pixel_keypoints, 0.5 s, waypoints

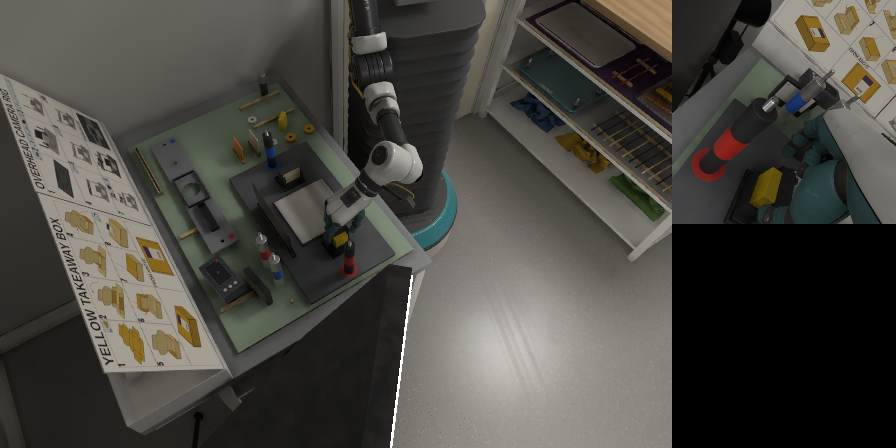R 13 24 1212, -13 57 81, -83 38 -40, 34, tips 15 13 125, 15 81 126, 7 43 74, -10 40 66, -22 39 59. Base. Camera 1948, -1 -53 -85

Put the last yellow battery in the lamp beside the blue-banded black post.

R501443502502478506487501499t500499500i500500500m500500500r500500499l500500500 B500500500
